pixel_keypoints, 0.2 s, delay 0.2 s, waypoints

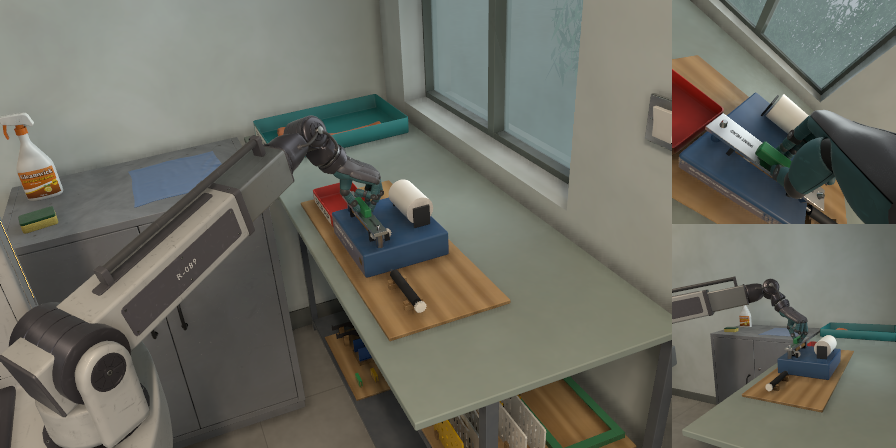R 61 -40 1397, 12 86 49, 94 -25 22, 10, tips 16 34 121, 23 58 122, 6 60 124, -8 29 71, -16 30 61. Camera 787, -11 -86 -49

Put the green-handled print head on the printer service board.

R521391496522467497530464496t510551457i496471486m497464475r500499495l501500498
